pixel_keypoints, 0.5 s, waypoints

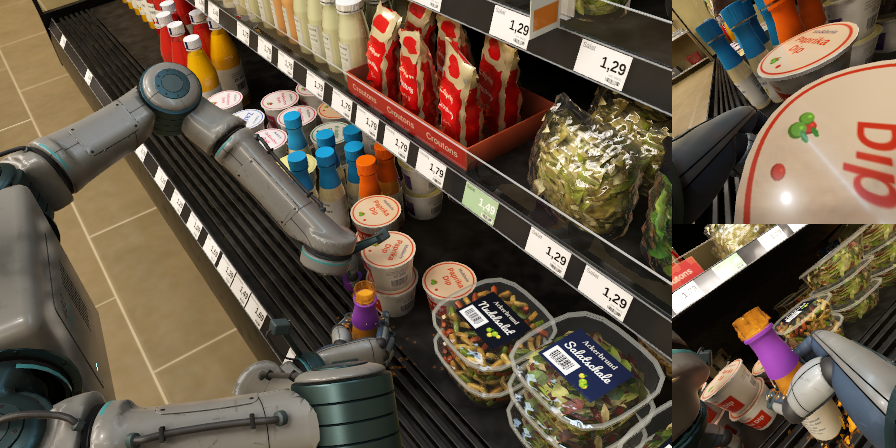R 63 150 1031, 31 -43 84, 95 9 -31, 21, tips 19 21 121, 20 62 123, 4 52 122, -12 59 119, -29 63 108. L 28 98 1216, 34 66 67, 36 56 -74, 30, tips 15 -21 121, 23 -66 123, 6 -66 123, -8 -29 64, -17 -31 56. Camera 1151, -14 -76 -64

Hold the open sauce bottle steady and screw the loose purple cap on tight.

R517708499531638498546641502t499524494i500485495m501494497r500497499l501495499 L492514500517585505511569496t501488497i499505499m500509497r500500499l501501502
